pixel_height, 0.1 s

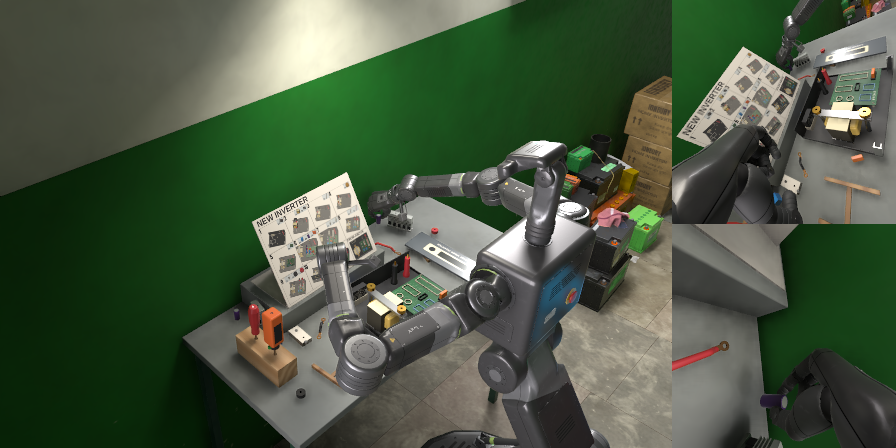R 148 1306 1909, 4 88 48, -100 0 9, 5, tips 15 31 124, 16 58 125, 6 44 65, -10 41 58, -21 40 52. L 3 1105 1261, 1 100 0, -1 0 -100, 27, tips 16 -18 107, 16 -76 107, 6 -43 74, -10 -40 66, -21 -39 60. Base. Camera 1375, 0 57 82, 100 1 0

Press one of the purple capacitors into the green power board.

R382215095500500500495t502519494i503482492m500500498r499500500l500501499 L339290270500500500500i501499500m500500499r500500500l500500500 B500500500
